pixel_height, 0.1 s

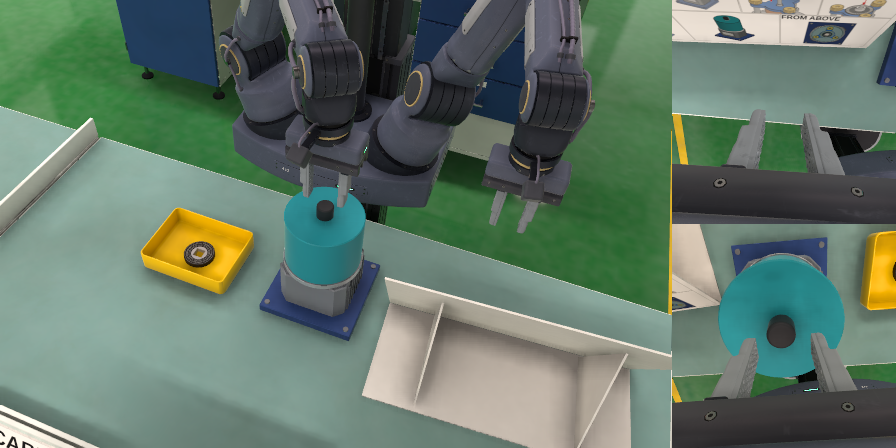R 13 669 665, 0 100 0, -94 0 35, 46. L 296 680 631, 0 100 0, -94 0 35, 32. Base. Camera 916, 3 74 67, 100 -4 0

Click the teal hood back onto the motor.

R317164272500500500500 L508219237500500500500 B500500500
